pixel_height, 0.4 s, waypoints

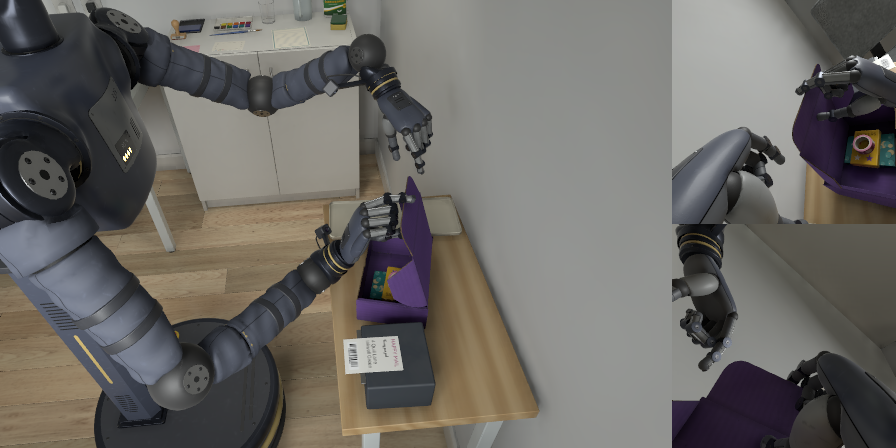R 108 551 605, 99 -12 6, -12 -99 -1, 36, tips 15 13 124, 15 84 125, 6 44 74, -10 40 66, -21 39 60. L 122 534 748, 20 97 -13, -48 21 85, 45, tips 15 -6 125, 15 -87 126, 6 -43 74, -10 -40 66, -22 -39 59. Base. Camera 755, -3 68 73, 100 4 0

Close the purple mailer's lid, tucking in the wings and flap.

R399226179500500509474t501518497i501481498m500500497r500500497l501500497 L407160221t501500500i500500500m500500500r500500500l500500500 B500500500
